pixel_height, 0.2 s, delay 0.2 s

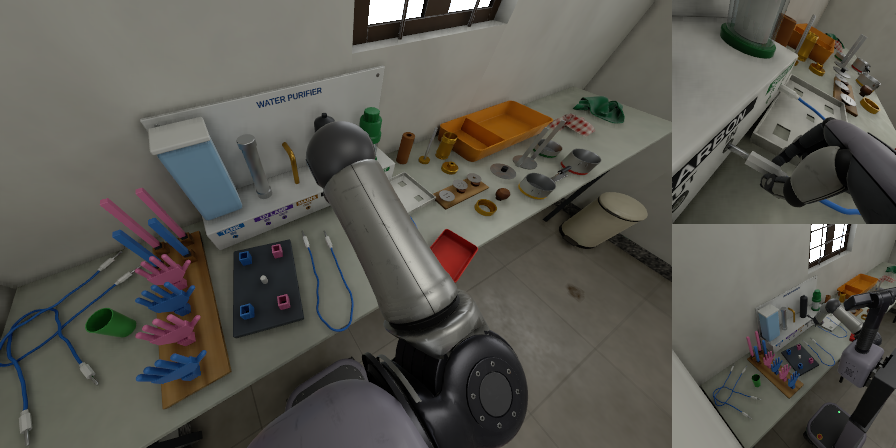R 58 581 533, -15 93 34, 91 0 41, 4, tips 13 26 104, 13 49 105, 6 38 53, -8 36 47. Base. Head -29 53. Camera 623, 0 80 60, 100 0 0

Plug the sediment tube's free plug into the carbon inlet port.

R350201033506496503496t502507498i501493498m500500501r500500500 B500500500 E499500
